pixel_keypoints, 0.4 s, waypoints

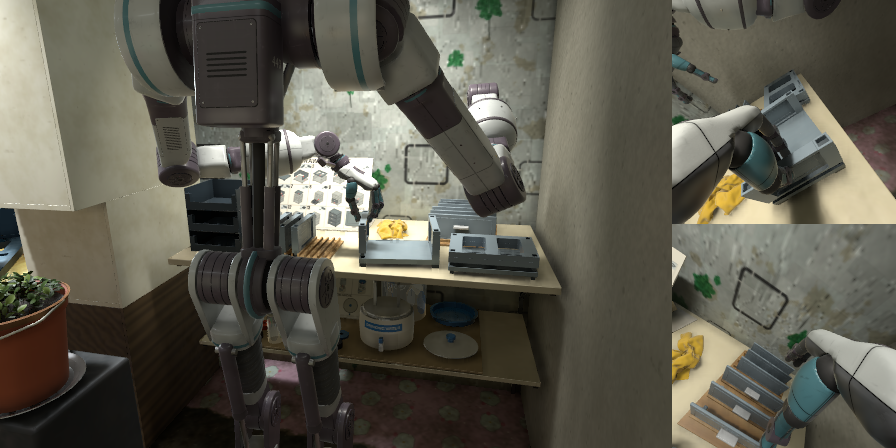R 457 -200 1556, 2 96 27, 26 -26 93, 119, tips 21 -14 152, 30 130 154, 6 130 155. L 88 -25 1455, 4 96 26, -99 0 14, 15, tips 22 -41 153, 30 -77 154, 6 -77 155. Base. Camera 1253, -3 -96 -27

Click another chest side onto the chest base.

R635357500t500500500i500500500 L526436502524492501530492503t503477492i500514495m500508497 B500500500
